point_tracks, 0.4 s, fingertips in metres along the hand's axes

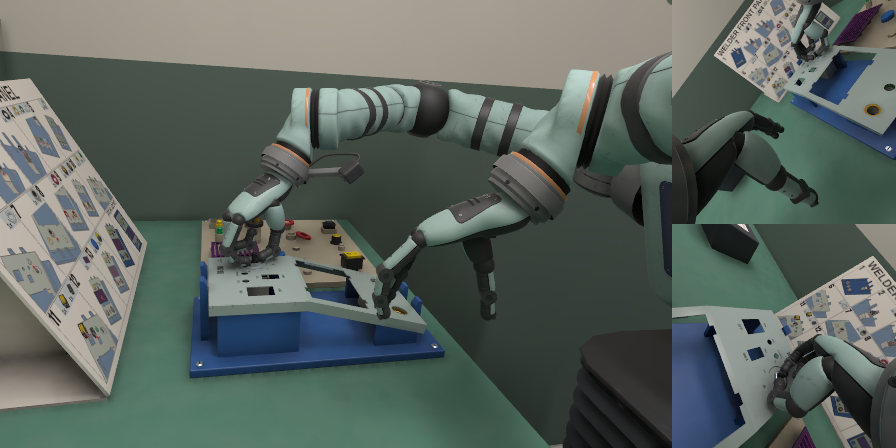R -104 51 608, -7 95 29, -76 13 -63, 4, tips 15 26 90, 16 49 91, 5 36 60. L 91 75 449, -10 95 29, 99 8 9, 81, tips 13 10 103, 17 -88 105, 3 -88 105. Base. Camera 294, 7 -95 -29
0: (252.8, 168.5, 0.574)
1: (258.7, 263.0, 0.616)
2: (242.0, 266.6, 0.601)
3 thumb: (0.015, 0.026, 0.090)
4 index: (0.016, 0.049, 0.091)
5 middle: (0.005, 0.036, 0.060)
10: (458.2, 176.0, 0.415)
11: (488.4, 309.1, 0.454)
12: (380.4, 301.5, 0.445)
13 thumb: (0.013, 0.010, 0.103)
14 index: (0.017, -0.088, 0.105)
15 middle: (0.003, -0.088, 0.105)
base: (0.000, 0.000, 0.000)

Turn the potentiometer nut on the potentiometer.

0: (252.6, 169.0, 0.574)
1: (257.4, 263.7, 0.615)
2: (243.1, 266.7, 0.602)
3 thumb: (0.016, 0.034, 0.087)
4 index: (0.017, 0.042, 0.088)
5 middle: (0.006, 0.036, 0.056)
10: (458.2, 176.1, 0.415)
11: (488.3, 309.1, 0.454)
12: (380.3, 301.6, 0.445)
